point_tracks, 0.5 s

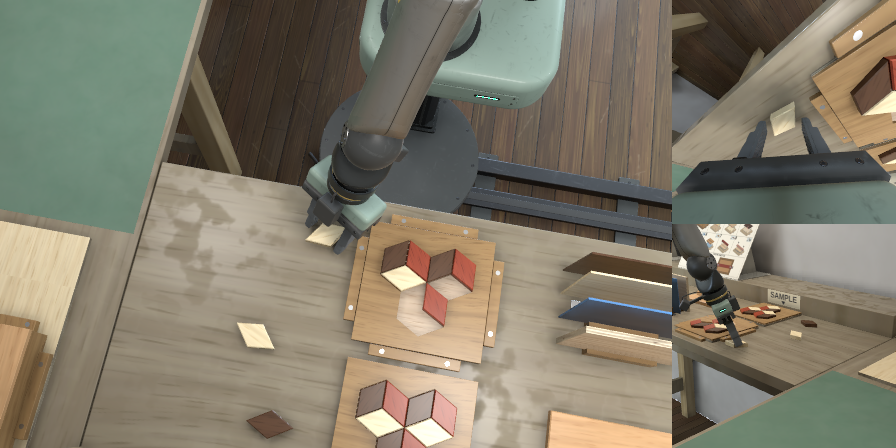R -14 13 1007, -26 53 81, 72 67 -21, 50. Camera 990, 0 -29 -96
0: (347.9, 185.8, 0.910)
1: (309.7, 216.1, 1.014)
2: (342.5, 246.9, 1.000)

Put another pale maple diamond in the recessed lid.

0: (348.4, 184.6, 0.905)
1: (316.4, 221.3, 1.007)
2: (336.2, 239.8, 0.998)
